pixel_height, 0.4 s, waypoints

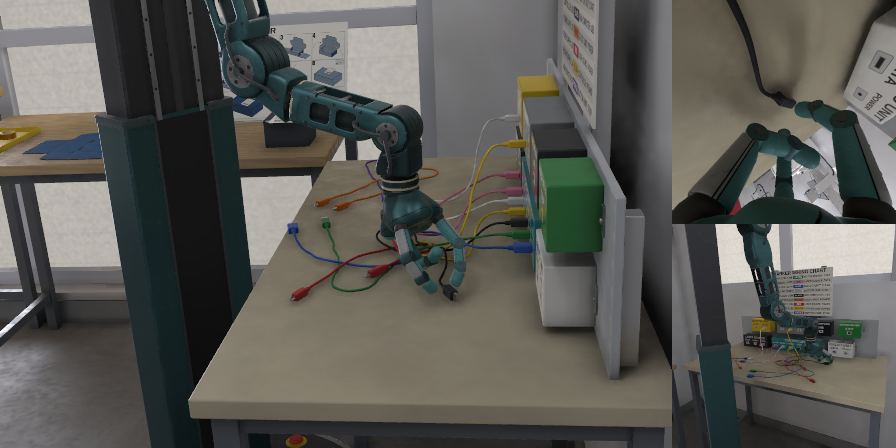R 118 527 1205, 32 77 -56, 37 -64 -67, 36, tips 0 30 107, 21 12 153, -22 13 152. Base. Camera 554, -2 33 94, 100 7 0

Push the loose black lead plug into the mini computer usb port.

R442250073500500500501t500500500i500500499m500500499 B500500500
